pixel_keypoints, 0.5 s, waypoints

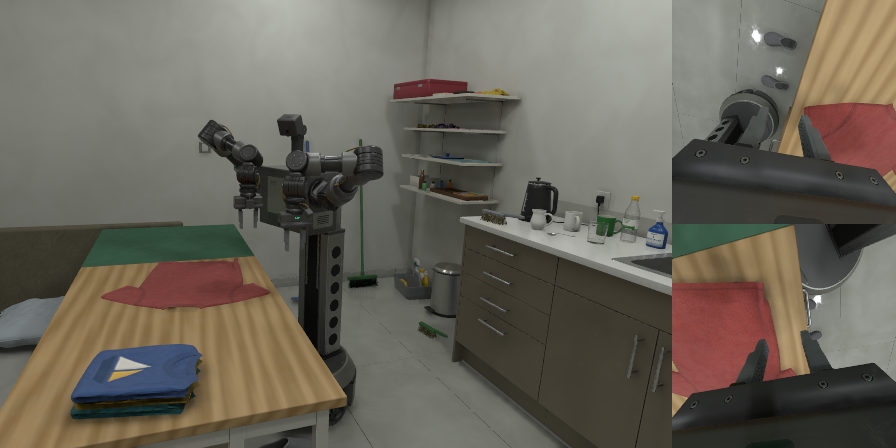R -358 6 1839, -4 98 22, 93 -5 36, 46. L -142 79 1546, -4 98 22, -93 4 -37, 43. Base. Camera 592, 4 -98 -21

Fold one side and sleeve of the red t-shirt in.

R412457501404501501420500501 L458482500448533500466532500 B500500383
